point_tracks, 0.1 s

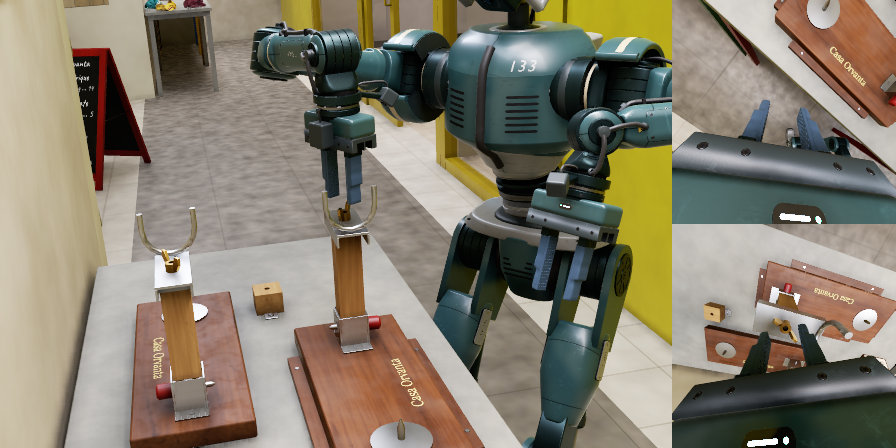R 10 -48 1239, 6 94 34, 64 23 -74, 40. L 292 83 1095, -21 97 12, -63 -23 74, 40. Base. Camera 1477, -6 -94 -34
0: (337.2, 112.5, 1.199)
1: (329.4, 187.3, 1.261)
2: (355.0, 195.1, 1.217)
10: (577.3, 197.1, 1.081)
11: (536.8, 279.0, 1.117)
12: (574.1, 291.7, 1.073)
base: (0.000, 0.000, 0.000)

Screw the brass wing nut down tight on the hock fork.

0: (343.9, 90.3, 1.225)
1: (332.1, 167.1, 1.277)
2: (361.0, 171.8, 1.238)
10: (577.3, 197.0, 1.081)
11: (536.7, 278.9, 1.117)
12: (574.0, 291.6, 1.073)
